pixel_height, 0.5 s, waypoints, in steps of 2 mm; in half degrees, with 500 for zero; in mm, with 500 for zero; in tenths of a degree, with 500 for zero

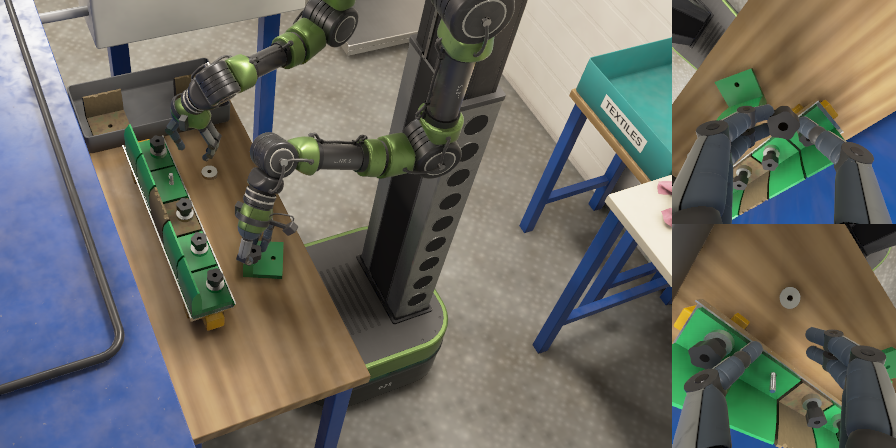R -169 1475 1341, 5 100 -1, 95 -5 -30, 48, tips 0 -33 146, 12 32 147, -12 32 147. L -14 1421 1020, 0 100 0, -39 0 -92, 25, tips 0 22 145, 12 -19 146, -12 -20 146. Base. Camera 2438, 9 79 61, 99 -11 0

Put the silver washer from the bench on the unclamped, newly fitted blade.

R208154454501528504501t500500500i500501500m500501500 L253250509500500500485t500477491i500519493m500518493 B500500500
